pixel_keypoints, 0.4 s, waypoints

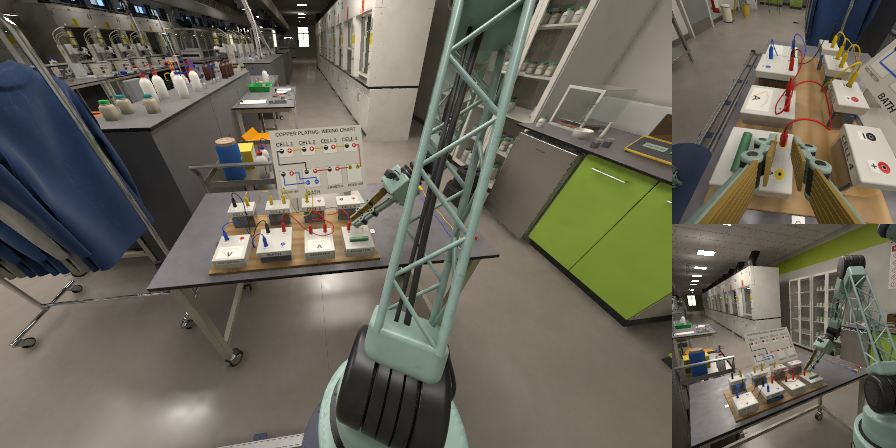R 85 -19 873, -71 59 37, -11 -62 77, 26. Base. Camera 645, 0 -78 -63

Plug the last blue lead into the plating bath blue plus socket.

R550421391530465431531455434 B500500500
